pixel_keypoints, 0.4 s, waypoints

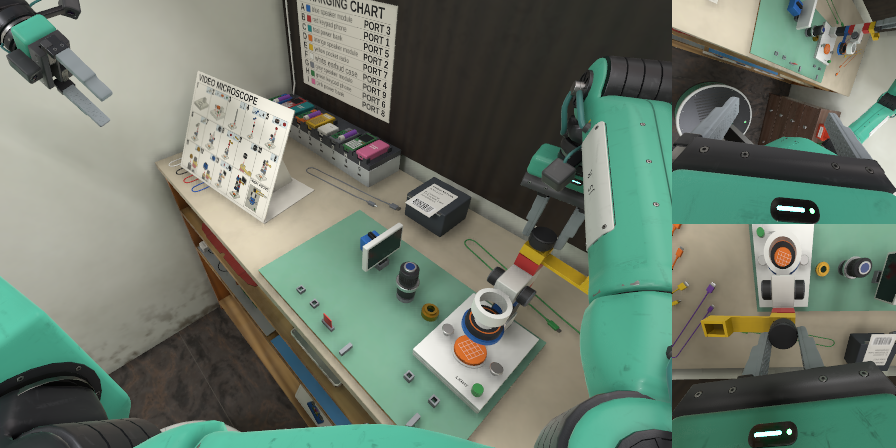R 308 13 530, -1 74 68, -77 -44 47, 34. L -377 -189 578, 64 69 34, 55 -9 -83, 110. Camera 651, -3 -73 -68

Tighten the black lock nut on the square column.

R745409502724523505690502498 L196226501
